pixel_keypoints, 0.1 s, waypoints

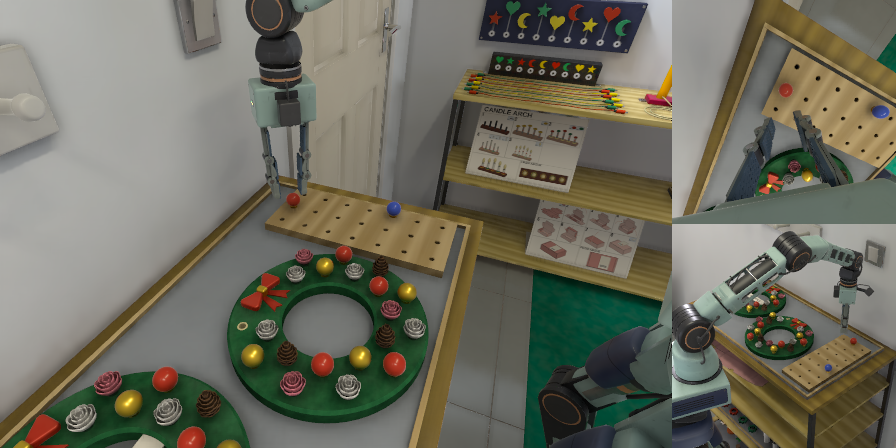R -85 -73 717, -1 81 59, 94 -19 27, 35. Base. Camera 471, 1 -81 -59

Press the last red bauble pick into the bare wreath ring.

R451336546441430544467424541 B499500500
